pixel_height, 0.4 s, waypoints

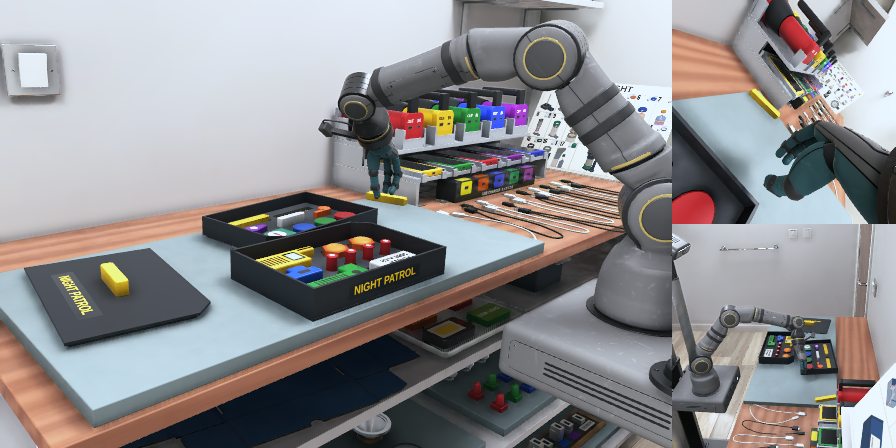R 99 272 1142, 3 100 3, 58 -4 81, 25, tips 13 21 104, 18 58 105, 4 58 105. Base. Camera 360, 1 29 96, 100 -4 0

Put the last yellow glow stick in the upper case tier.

R392175082503490499501t500499500i500500500m500500500
